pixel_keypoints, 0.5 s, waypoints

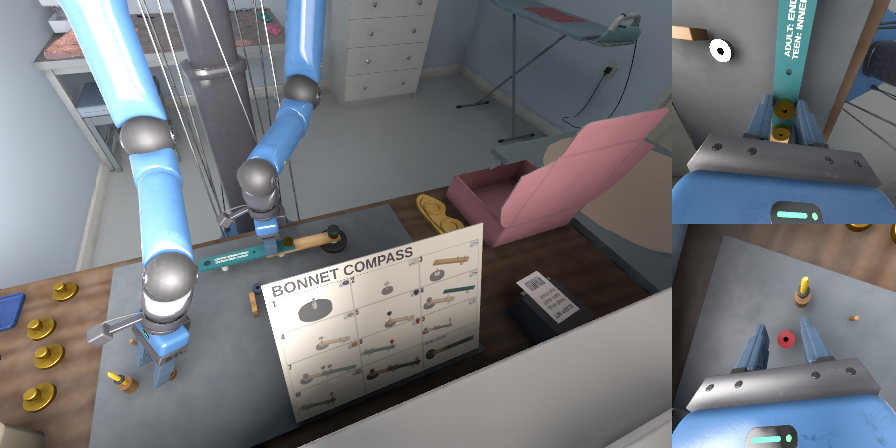R -342 272 565, -36 85 39, -76 -51 40, 45. L -168 52 773, -4 66 75, -26 -73 63, 32. Base. Camera 689, 4 -66 -75

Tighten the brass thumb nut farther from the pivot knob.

L428481500427524486440533514 B500500500
